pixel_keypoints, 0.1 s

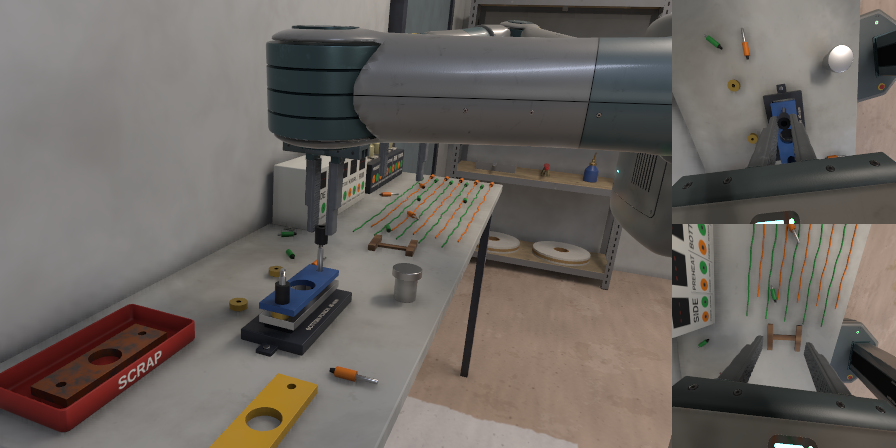R 146 -114 1171, -5 95 29, 93 16 -34, 72. L -23 2 858, -6 96 29, 93 16 -34, 21. Base. Camera 1194, 6 -95 -29

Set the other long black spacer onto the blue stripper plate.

R569341500 L488410507490518511479515503 B500500500
